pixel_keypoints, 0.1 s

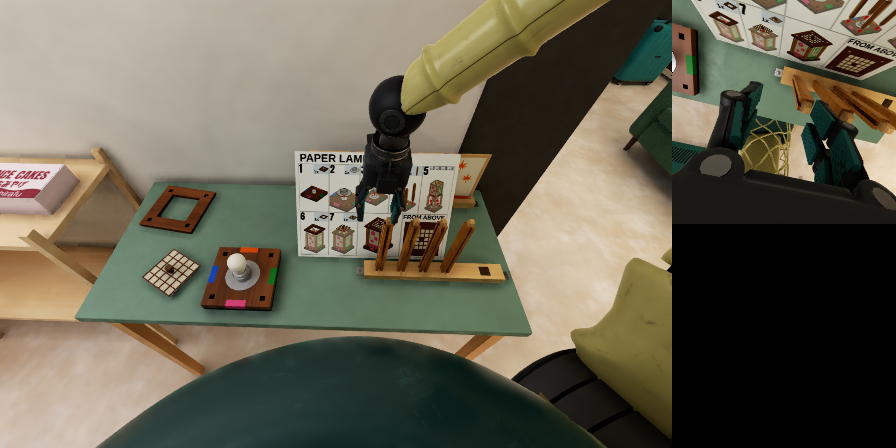R 88 -32 629, -2 62 78, 100 7 -3, 58. Base. Head -15 52. Camera 745, 0 -62 -78

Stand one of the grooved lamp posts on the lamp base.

R565411508536475506573477508
